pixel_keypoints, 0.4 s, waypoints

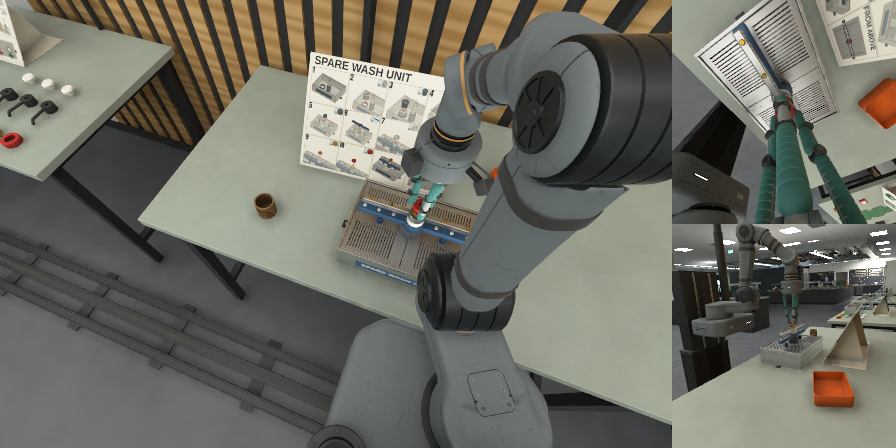R 180 -40 680, 0 49 87, 15 -86 48, 29. Base. Camera 1579, 0 -49 -87

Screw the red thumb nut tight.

R599415500581473513588467486 B500500500
